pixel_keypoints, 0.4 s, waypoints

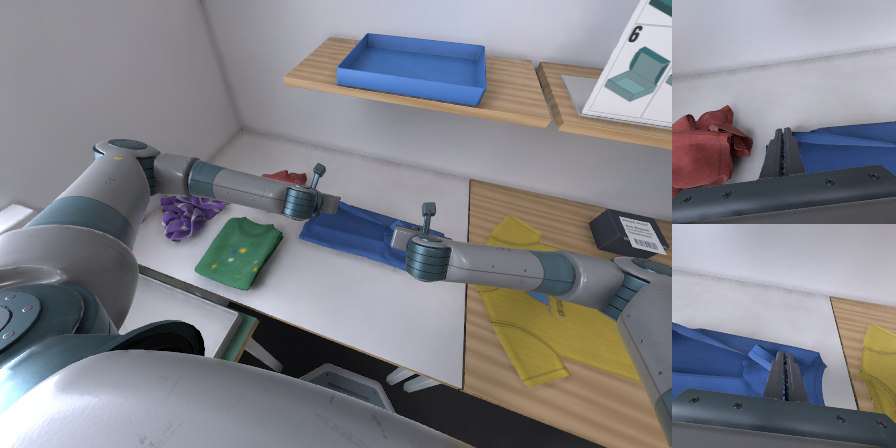R 229 19 697, 24 -17 96, 95 25 -19, 3. L -23 -85 814, 24 -14 96, 95 25 -20, 3. Base. Head 18 52. Camera 1424, 0 -61 -79

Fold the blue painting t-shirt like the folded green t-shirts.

R578547522570522516581526514 L479476510493468507490466504 B500500500
